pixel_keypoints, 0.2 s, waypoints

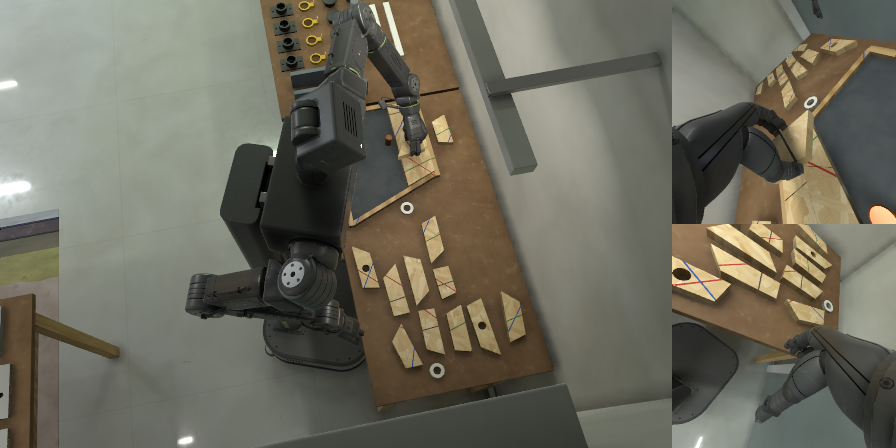R 15 295 1555, -29 31 90, 94 26 22, 81, tips 13 -10 103, 18 89 104, 3 90 105, -11 90 102, -24 88 86. L 240 -249 1757, 7 51 86, -30 -81 50, 43, tips 13 -12 104, 20 -68 105, 5 -68 105, -9 -36 47, -19 -36 43. Base. Camera 1645, -3 -38 -93

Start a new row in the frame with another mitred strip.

R518643500488647500520658500i500500500m500500500r500500500 L574343502569372500576388504t503465488i498520496m500519494r500501501l500500500 B500500500
